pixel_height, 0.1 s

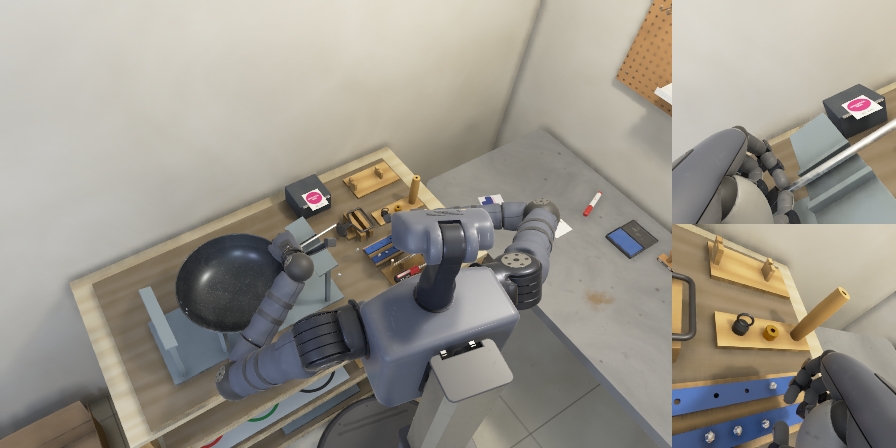R 271 1415 1085, 0 100 0, 14 0 99, 9, tips 17 30 107, 17 65 108, 6 43 74, -10 40 66, -22 39 59. L -97 1293 924, 8 94 34, 55 25 -80, 0, tips 18 -36 107, 19 -53 108, 6 -44 65, -10 -42 57, -23 -46 100. Base. Camera 1478, 1 78 62, 100 -2 0

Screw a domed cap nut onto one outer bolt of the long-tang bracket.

R411234059500500500501t500500500i499500500m500500500r500500500l500500500 L292250186500500500501t500496498i501503498m500500500l500500500 B500500500
